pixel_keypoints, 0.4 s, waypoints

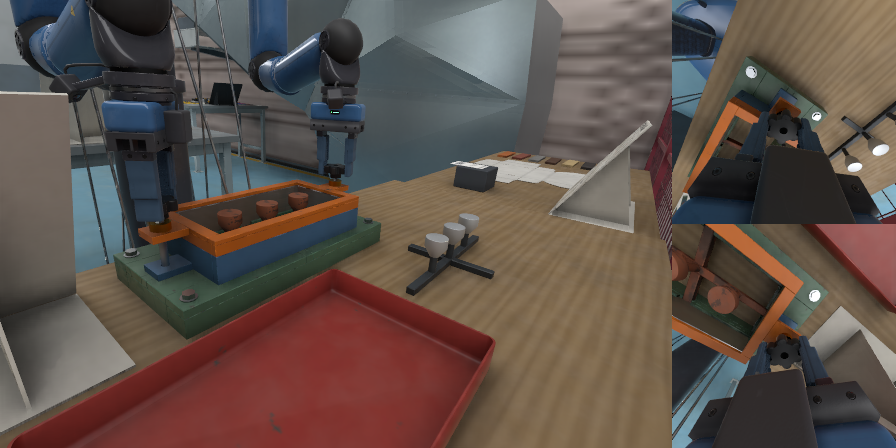R -223 -24 436, -5 93 35, 11 36 -93, 42. L 0 -110 690, -4 93 35, 96 13 -23, 42. Base. Camera 279, 5 -93 -36

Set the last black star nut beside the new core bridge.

R308319499327460489317480512 L502321500512417501486414498 B500500500
